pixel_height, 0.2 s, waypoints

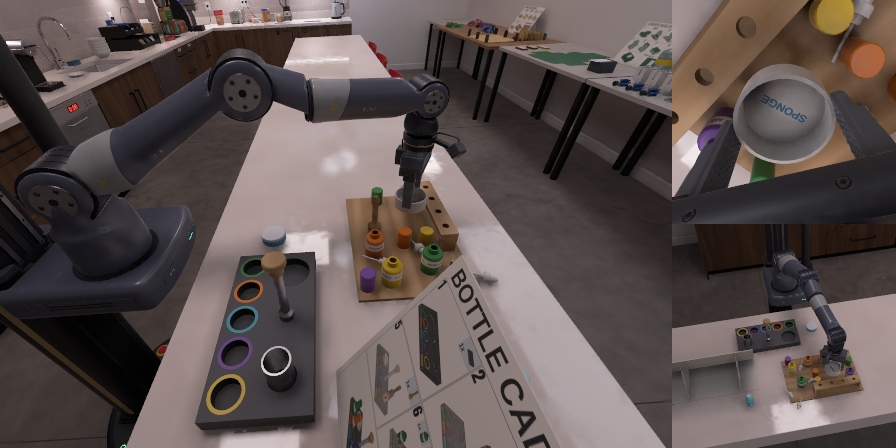R 165 406 602, 0 100 0, -43 0 -90, 75. Base. Camera 508, -3 63 77, 100 4 0

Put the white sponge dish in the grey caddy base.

R412185137500499500490 B500500500
